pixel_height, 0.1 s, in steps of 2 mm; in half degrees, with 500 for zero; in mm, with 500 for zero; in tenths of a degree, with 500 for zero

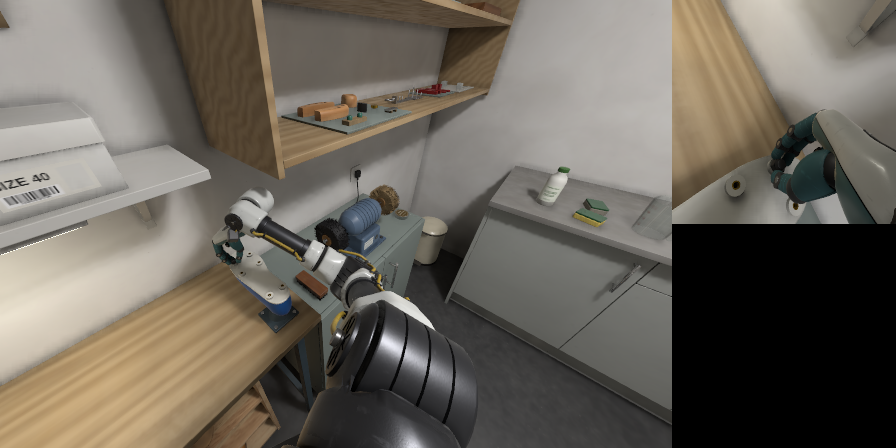R -306 511 507, 0 100 -1, -99 0 13, 10, tips 13 35 124, 24 59 125, 7 60 126, -10 40 63, -21 39 57. Base. Camera 1535, 0 60 80, 100 0 0

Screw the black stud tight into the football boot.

R232258512501553500490t503513496i499493498m499491496r500500497l501500498 B500500500
